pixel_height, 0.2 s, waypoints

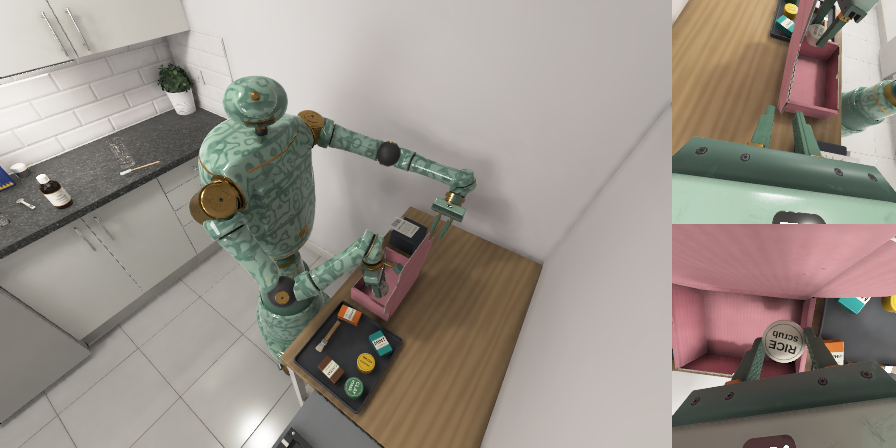R 143 887 569, 24 97 -7, -32 0 -95, 54. L 357 815 746, -43 71 -55, -80 -1 61, 26. Base. Camera 1003, -1 71 70, 100 1 0

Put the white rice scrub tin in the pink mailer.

R390278115500505499497 L435233188 B500500500
